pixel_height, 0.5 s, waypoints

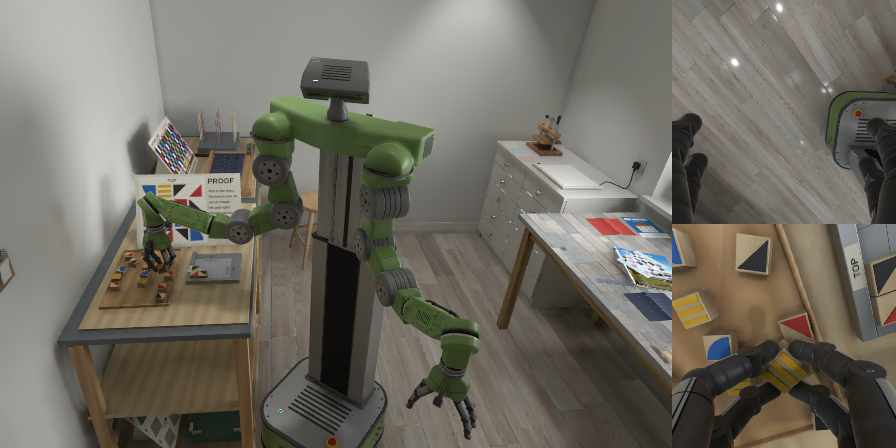R -582 1014 1380, -1 100 0, 98 1 -22, 6, tips 19 -11 146, 18 11 146, -18 10 146, -18 -10 146. L 306 952 746, 0 100 0, -85 0 53, 126, tips 18 74 147, 18 -74 147, -18 -74 147, -18 74 147. Base. Camera 1094, 3 50 86, 100 -5 0

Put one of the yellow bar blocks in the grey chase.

R193254078500541498494t500508497i500488495m500487494r500513494 L440413141500500500500 B500500500
